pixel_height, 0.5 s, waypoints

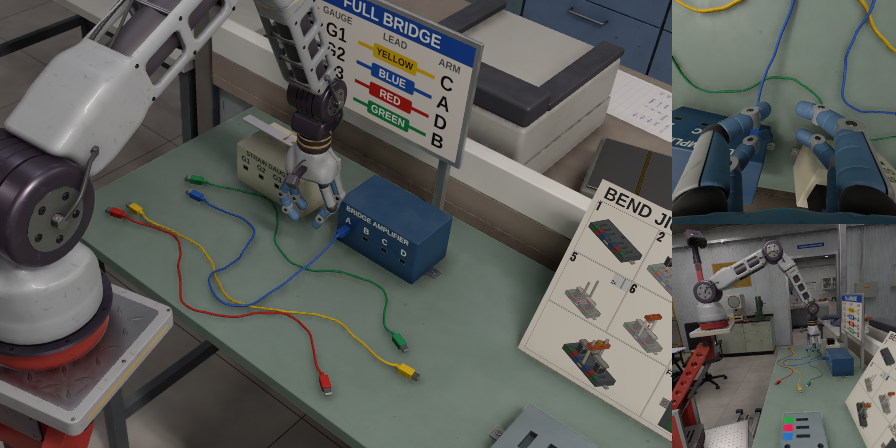R 19 1037 1266, 0 100 0, -92 0 40, 26, tips 19 -21 147, 18 21 146, -18 21 147, -18 -22 147. Base. Camera 1141, 4 64 77, 100 -6 0

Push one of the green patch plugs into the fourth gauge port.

R255184109500431499501t500500500i500500500m500500500r500500500 B500500500
